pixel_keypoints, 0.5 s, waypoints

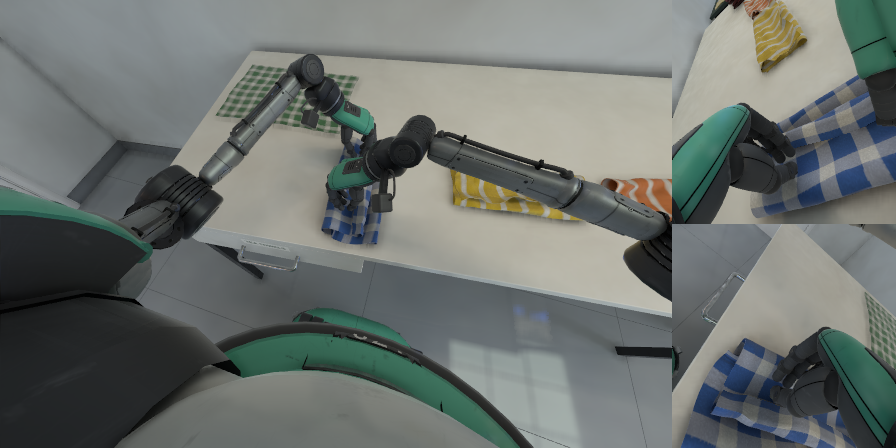R 23 -43 515, 7 47 88, -94 -26 21, 4, tips 15 37 125, 21 56 125, 4 56 126, -13 57 121, -28 59 109. L 58 -184 588, 8 47 88, -99 -4 11, 5, tips 15 -37 124, 21 -57 126, 4 -57 125, -12 -57 122, -27 -59 109. Base. Head 17 54. Camera 1257, -4 -46 -89

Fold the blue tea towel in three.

R506421523514476518502471520t500500500i500500500m500500500r500500500l500500500 L519339523514399519527399516t500500500i500500500m500500500r500500500l500501500 B500501499
